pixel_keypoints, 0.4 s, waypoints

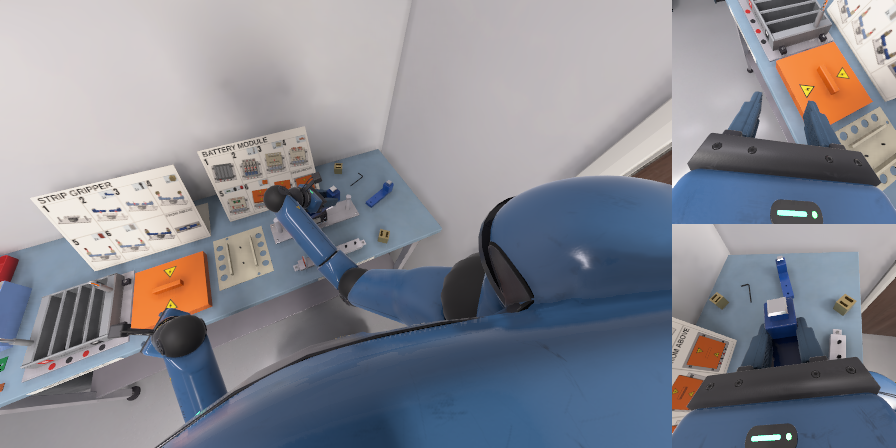R -22 -92 792, 63 -10 77, 63 64 -43, 36. L -457 272 574, -73 25 64, 19 -82 54, 59. Base. Camera 809, 0 -55 -83

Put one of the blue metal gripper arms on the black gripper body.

R465471581491474548493480566 L334660499 B500500500
